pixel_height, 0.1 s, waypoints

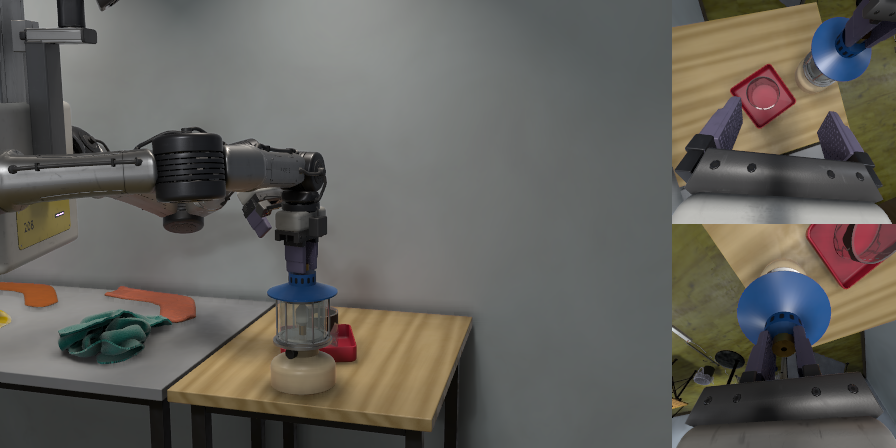R -65 329 1423, 0 100 0, 52 0 85, 25. L -116 288 1610, 49 77 -41, -64 0 -77, 94. Base. Camera 562, 0 18 98, 100 1 0

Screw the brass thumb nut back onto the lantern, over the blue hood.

R301265230500515500475 L280223275500501500500 B500500500
